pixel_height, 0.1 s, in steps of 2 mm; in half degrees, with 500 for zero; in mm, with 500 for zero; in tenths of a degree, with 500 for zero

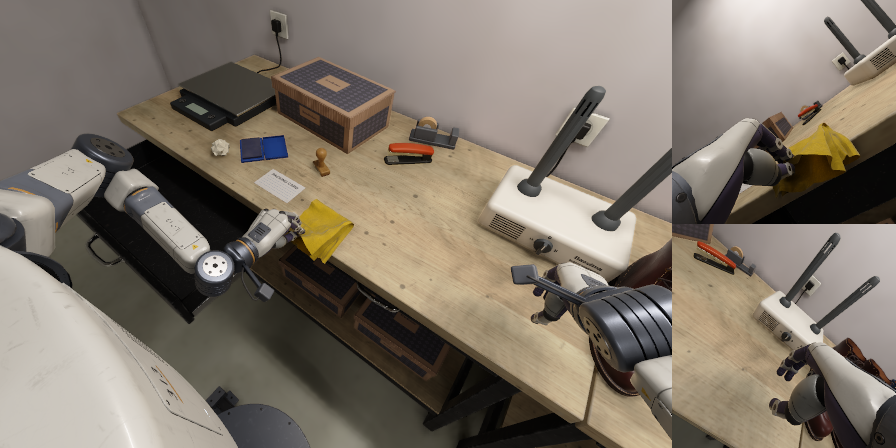R 361 478 228, 4 100 8, 55 -9 83, 34, tips 15 22 125, 24 71 125, 6 71 125, -10 40 66, -21 39 60. L -74 584 462, 43 70 56, -43 71 -56, 0, tips 15 -38 126, 24 -49 125, 7 -50 127, -10 -43 56, -22 -42 51. Base. Camera 1510, 2 77 64, 100 -3 0

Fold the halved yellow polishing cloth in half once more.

R541304516500500500499t501500500i500500500m500500500r500500499l500500500 L295230462t500485495i499506498m499508496r500500500l501501501
